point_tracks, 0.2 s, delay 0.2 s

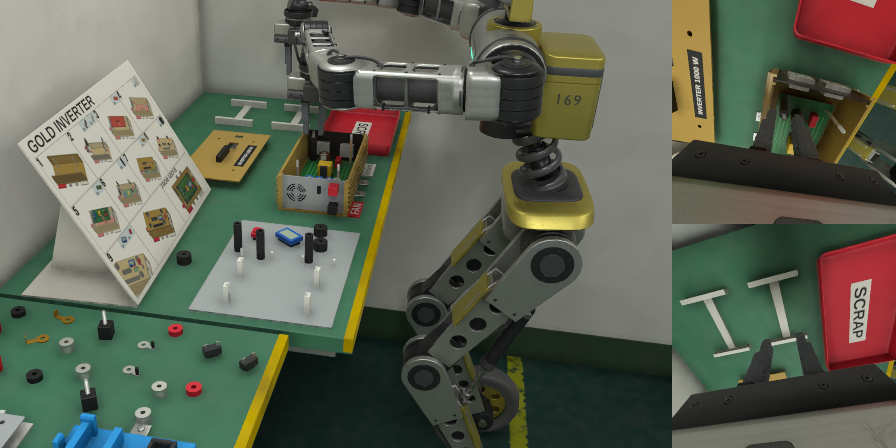R -97 -390 1909, -3 88 47, 98 10 -14, 33. L -50 -213 1675, -3 88 48, 99 11 -13, 23. Base. Camera 710, 3 -88 -48
0: (296.9, 21.9, 1.852)
1: (286.6, 68.6, 1.913)
2: (307.1, 70.2, 1.905)
10: (313.7, 75.3, 1.617)
11: (322.1, 128.4, 1.672)
12: (303.3, 126.6, 1.678)
base: (0.000, 0.000, 0.000)

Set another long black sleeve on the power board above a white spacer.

0: (297.0, 22.0, 1.852)
1: (286.6, 68.7, 1.913)
2: (307.2, 70.3, 1.905)
10: (309.8, 66.4, 1.569)
11: (321.6, 122.4, 1.620)
12: (296.4, 118.6, 1.635)
